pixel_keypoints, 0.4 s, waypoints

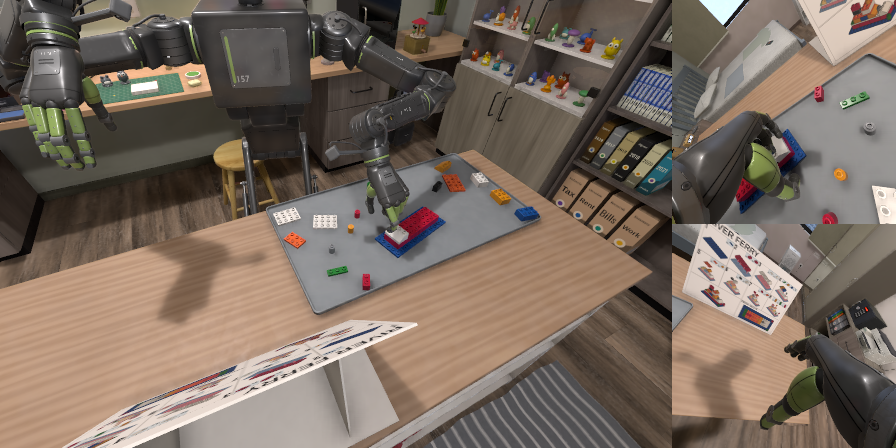R -401 -139 518, -1 70 71, 17 70 -69, 96, tips 15 -12 123, 21 106 124, 4 106 125, -13 107 122, -28 104 102. L 109 -9 749, 0 70 71, -49 -62 61, 41, tips 15 -8 119, 15 -84 117, 6 -44 75, -10 -40 66, -21 -39 60. Base. Camera 1390, 1 -70 -71

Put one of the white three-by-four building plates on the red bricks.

R218263500275351500250405500 L520429534513477528520498533t500494492i500505494m500500499r500499500l500500500 B500500500
